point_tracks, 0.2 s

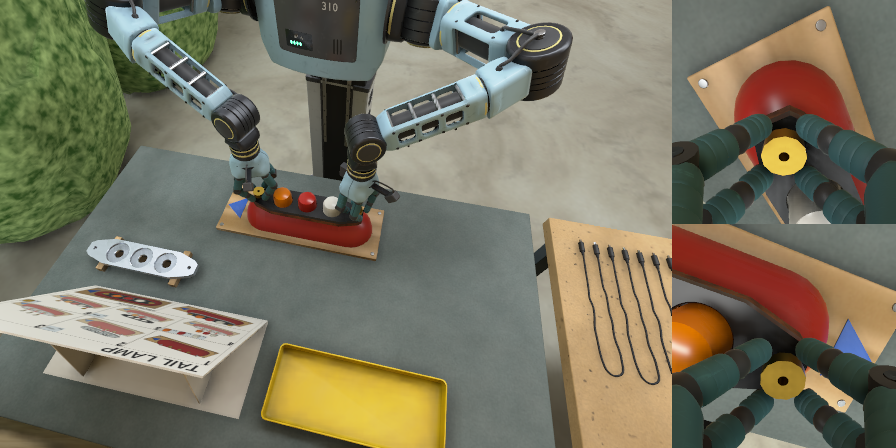R -189 -81 811, -1 53 85, -99 12 -8, 13, tips 18 -15 131, 19 15 131, -19 14 131, -19 -15 131. L 49 -36 786, -1 53 85, -61 67 -42, 13, tips 19 15 131, 19 -15 131, -19 -15 131, -19 15 131. Base. Camera 1570, 1 -53 -85
0: (246.7, 155.1, 0.710)
1: (264.2, 188.9, 0.813)
2: (250.4, 190.4, 0.810)
3: (0.018, -0.015, 0.131)
4: (0.019, 0.015, 0.131)
5: (-0.019, 0.014, 0.131)
6: (-0.019, -0.015, 0.131)
10: (359.7, 174.7, 0.684)
11: (351.7, 212.4, 0.779)
12: (360.0, 203.2, 0.793)
13: (0.019, 0.015, 0.131)
14: (0.019, -0.015, 0.131)
15: (-0.019, -0.015, 0.131)
16: (-0.019, 0.015, 0.131)
base: (0.000, 0.000, 0.000)

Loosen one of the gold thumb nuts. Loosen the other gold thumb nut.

0: (246.7, 154.9, 0.709)
1: (262.8, 192.2, 0.807)
2: (251.8, 186.9, 0.815)
10: (359.5, 174.8, 0.684)
11: (349.0, 209.2, 0.784)
12: (362.6, 206.4, 0.788)
